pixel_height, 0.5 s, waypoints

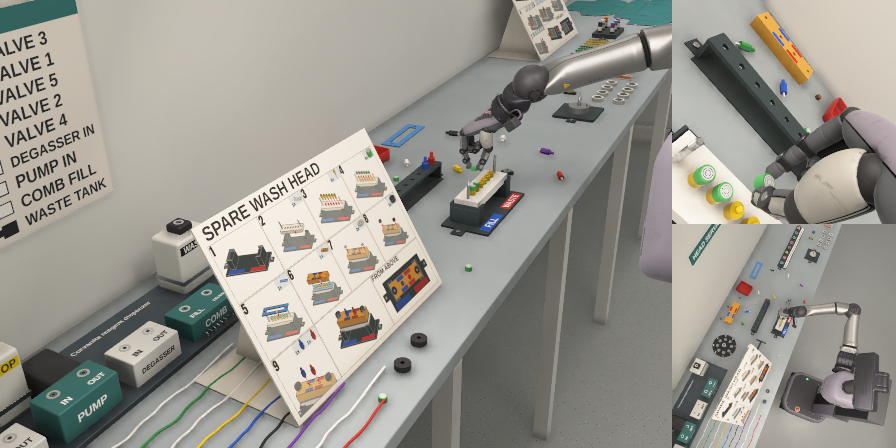R 247 604 1420, -3 100 1, -85 -3 52, 3, tips 13 28 105, 13 50 106, 5 37 59, -8 34 52. Base. Camera 711, -2 45 89, 100 5 0

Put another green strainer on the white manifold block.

R480168096500500500497t500504499i500496499m500500500r500500500 B500500500
